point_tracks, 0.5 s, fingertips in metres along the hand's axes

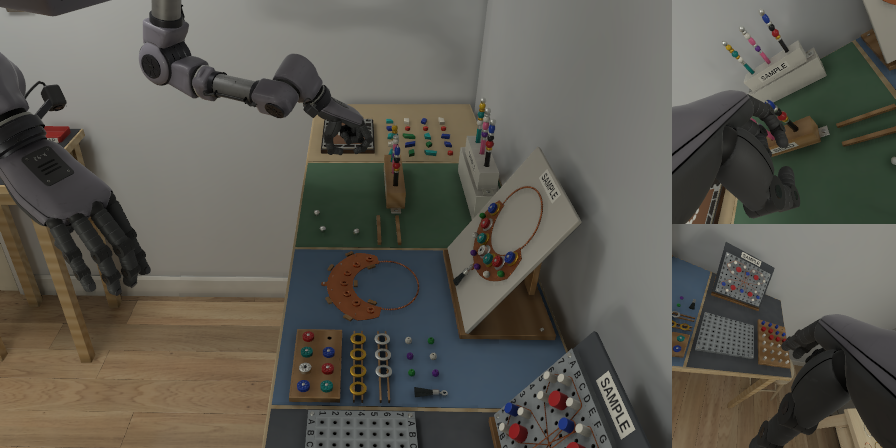R -270 35 684, 1 83 55, 87 26 -42, 96, tips 15 -12 123, 26 105 124, 5 106 125, -16 106 122, -40 102 103. L 28 -160 1381, 5 83 56, -96 19 -20, 11, tips 15 -28 108, 22 -65 110, 5 -44 74, -11 -40 66, -27 -38 59. Base. Camera 777, -1 -83 -55
0: (69.2, 159.4, 0.618)
1: (61.4, 239.8, 0.708)
2: (133.7, 269.2, 0.660)
3 thumb: (0.015, -0.012, 0.123)
4 index: (0.026, 0.105, 0.124)
5 middle: (0.005, 0.106, 0.125)
6 ring: (-0.016, 0.106, 0.122)
7 little: (-0.040, 0.102, 0.103)
10: (345.4, 103.6, 1.314)
11: (340.8, 154.1, 1.378)
12: (353.9, 151.8, 1.384)
13 thumb: (0.015, -0.028, 0.108)
14 index: (0.022, -0.065, 0.110)
15 middle: (0.005, -0.044, 0.074)
16 ring: (-0.011, -0.040, 0.066)
17 little: (-0.027, -0.038, 0.059)
base: (0.000, 0.000, 0.000)

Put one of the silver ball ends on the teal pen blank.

0: (69.3, 159.4, 0.618)
1: (61.5, 239.9, 0.708)
2: (133.8, 269.2, 0.660)
10: (315.9, 137.9, 1.337)
11: (312.1, 185.3, 1.404)
12: (325.7, 185.3, 1.401)
14 index: (0.023, -0.064, 0.110)
15 middle: (0.005, -0.044, 0.073)
